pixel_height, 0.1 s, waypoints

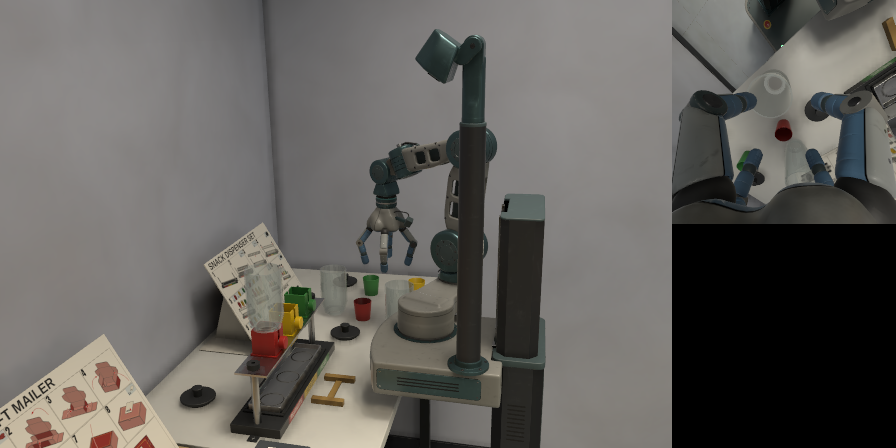R 122 625 1780, -1 100 1, -98 -1 18, 100, tips 0 -60 157, 60 0 157, 0 60 157, -59 0 157. Base. Camera 851, -1 28 96, 100 4 0

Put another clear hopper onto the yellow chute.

R398263213499510499500t500499500i501500500m500500500r499500500 B500500499
